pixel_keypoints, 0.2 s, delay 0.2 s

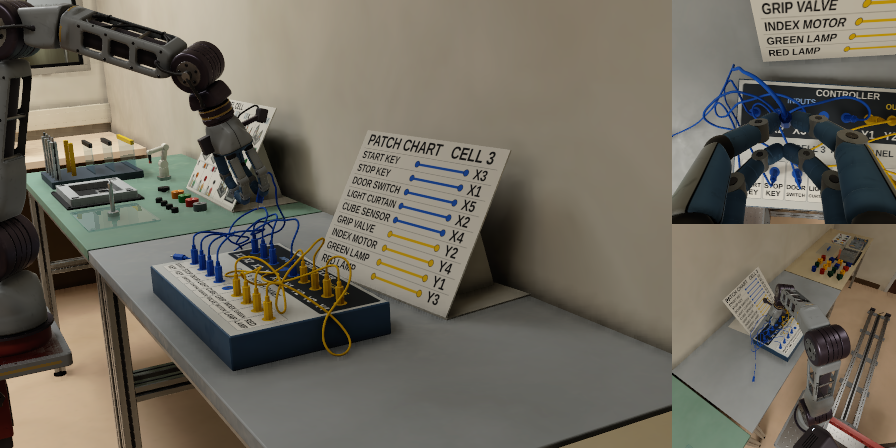R -159 -59 1652, 33 86 38, 51 17 -84, 8, tips 18 -10 147, 18 14 146, -18 5 146, -18 -7 146. Base. Camera 510, -6 -97 -23

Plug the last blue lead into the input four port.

R403426464437499469442501473t500508497i500489496m500490495r500510496
